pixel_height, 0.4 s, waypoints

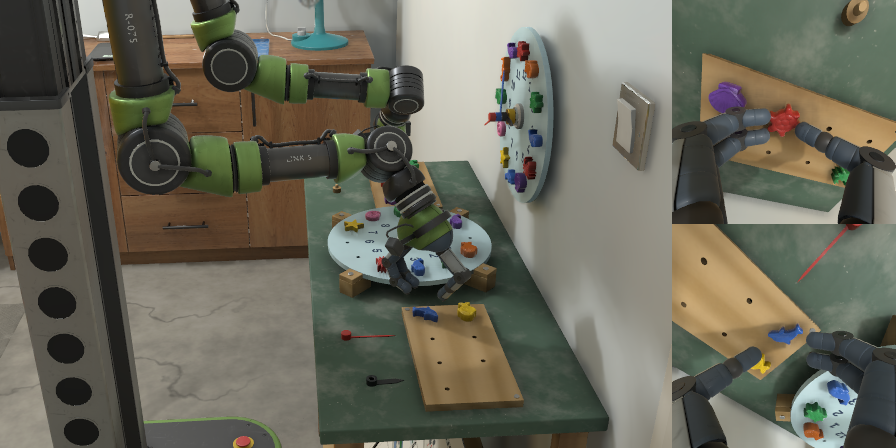R 137 674 1104, 6 100 -4, -78 7 62, 44, tips 0 -31 130, 12 30 131, -12 30 130. L 110 697 1611, 0 100 0, -30 0 95, 24, tips 0 20 129, 12 -21 131, -12 -21 131. Base. Camera 728, 0 44 90, 100 1 0

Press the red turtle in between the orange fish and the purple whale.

R426297049500500500501t500500500i500500500m500500500 L403175067500520500485t500491496i500508497m500508497 B500500500
